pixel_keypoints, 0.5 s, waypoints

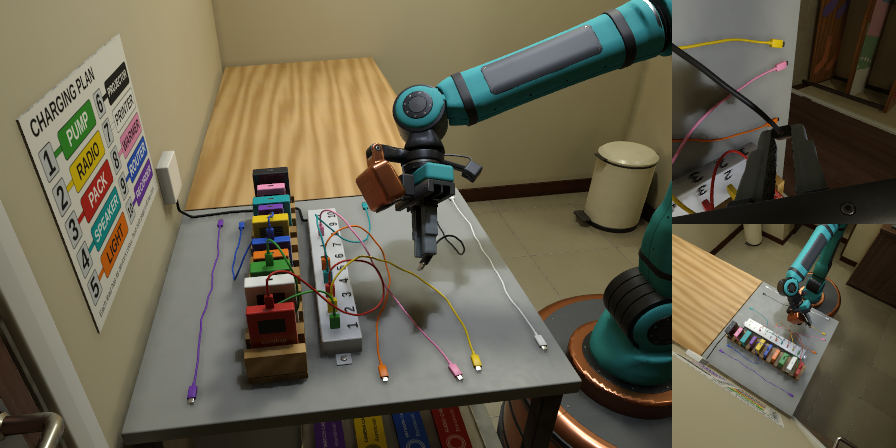R 138 38 802, -1 97 -26, 34 -24 -91, 15. Base. Camera 1399, -4 -85 -53

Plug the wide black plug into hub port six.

R535373531541481536536478554 B500500500
